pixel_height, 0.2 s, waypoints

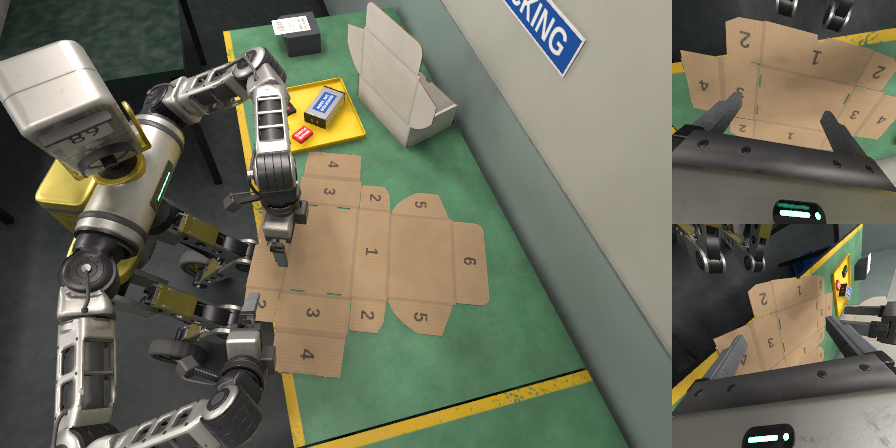R -142 733 210, -3 65 76, -1 -76 65, 110. L -93 721 395, 0 100 0, 12 0 99, 110. Base. Camera 881, 0 86 50, 100 -1 0

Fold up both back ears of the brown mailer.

R282306142496501498500 L287234160 B500500500
